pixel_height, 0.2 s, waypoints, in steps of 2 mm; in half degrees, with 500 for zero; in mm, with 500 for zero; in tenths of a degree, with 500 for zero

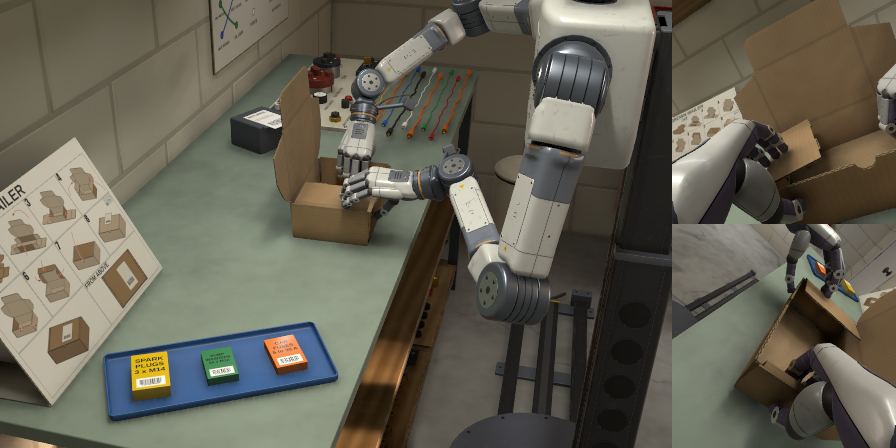R 71 833 1765, 0 100 1, -23 1 -97, 16, tips 16 31 123, 21 56 124, 4 67 124, -12 60 122, -28 62 110. L 64 784 1557, -49 81 32, 85 53 -5, 61, tips 15 -8 124, 21 -84 125, 4 -83 125, -14 -78 121, -28 -87 110. Base. Camera 1704, 1 47 88, 100 -1 0

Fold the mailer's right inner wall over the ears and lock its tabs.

R362181436500500500484t501516496i499493498m500497500r500498500l500498500 L363209452500500494497t500496500i500500500m500499500r502505499l500500500 B500500500
